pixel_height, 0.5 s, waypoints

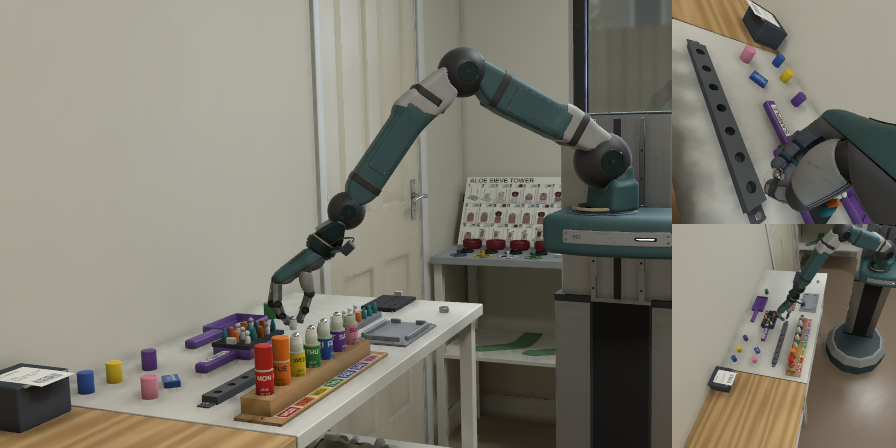R -100 402 1764, -1 100 0, -99 -1 -10, 10, tips 15 35 124, 21 61 125, 4 60 125. Base. Camera 487, 0 12 99, 100 4 0

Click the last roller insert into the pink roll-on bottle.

R334291136500495502490t503525489i499480492m500492497 B500500500
